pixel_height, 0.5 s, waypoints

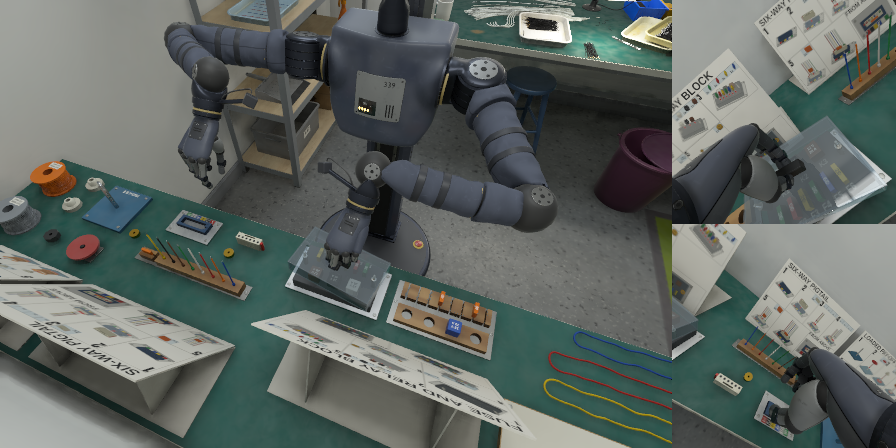R -294 585 603, 0 100 0, -37 0 -93, 21, tips 15 22 124, 15 72 125, 7 43 74, -10 40 66, -21 39 59. L -7 680 434, -6 100 0, 47 3 88, 8, tips 11 -33 124, 18 -55 125, 6 -56 125, -10 -43 56, -22 -42 51. Base. Camera 796, -1 79 62, 100 2 0

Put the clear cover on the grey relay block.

R214176211500500500499t500500500i500500500m500500500r500500500l500500500 L336257116499485498492t506473489i502518492m499509495r500501500l500500500 B500500500
